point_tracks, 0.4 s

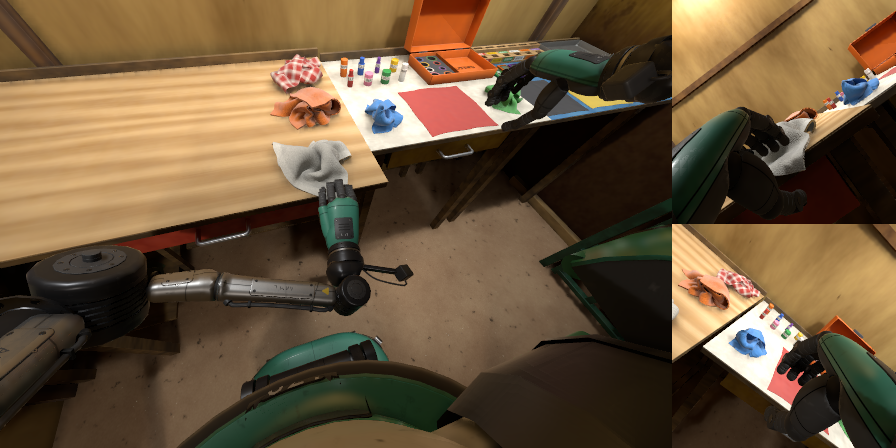R 309 -210 418, -18 22 96, -36 -92 15, 40, tips 15 19 124, 21 74 125, 4 75 125, -12 75 121, -28 77 109. L 14 -45 517, -11 -33 94, 2 94 33, 56, tips 15 -11 125, 21 -82 126, 4 -82 126, -12 -83 121, -27 -85 109. Base. Head -17 49. Camera 1240, 5 -53 -85
0: (579.1, 48.2, 0.303)
1: (508.3, 124.4, 0.414)
2: (493.2, 97.2, 0.423)
3: (0.015, 0.019, 0.124)
4: (0.021, 0.074, 0.125)
5: (0.004, 0.075, 0.125)
6: (-0.012, 0.075, 0.121)
7: (-0.028, 0.077, 0.109)
10: (350.3, 220.0, 0.404)
11: (341.4, 219.1, 0.530)
12: (341.1, 187.3, 0.504)
13: (0.015, -0.011, 0.125)
14: (0.021, -0.082, 0.126)
15: (0.004, -0.082, 0.126)
16: (-0.012, -0.083, 0.121)
17: (-0.027, -0.085, 0.109)
base: (0.000, 0.000, 0.000)
head: (-0.300, 0.849)

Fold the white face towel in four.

0: (579.3, 48.2, 0.303)
1: (508.4, 124.3, 0.414)
2: (493.3, 97.2, 0.423)
10: (351.1, 217.6, 0.413)
11: (341.8, 216.0, 0.538)
12: (341.2, 185.2, 0.511)
13: (0.015, -0.012, 0.125)
15: (0.004, -0.081, 0.126)
16: (-0.012, -0.082, 0.121)
